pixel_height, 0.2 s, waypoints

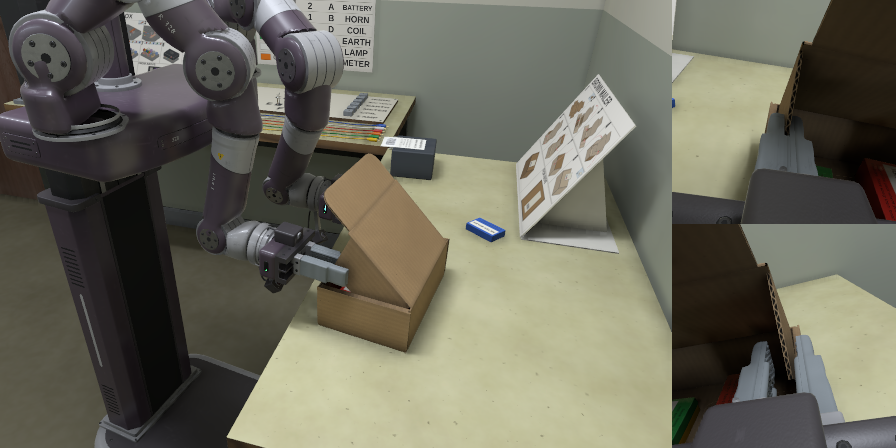R 18 439 639, 91 6 -42, -42 1 -91, 20. L 104 438 826, 91 5 -40, -40 -2 -92, 2. Base. Camera 549, 1 49 87, 100 -1 0

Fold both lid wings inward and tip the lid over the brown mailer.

R343270110500500500500 L388212110500500501498 B500500500
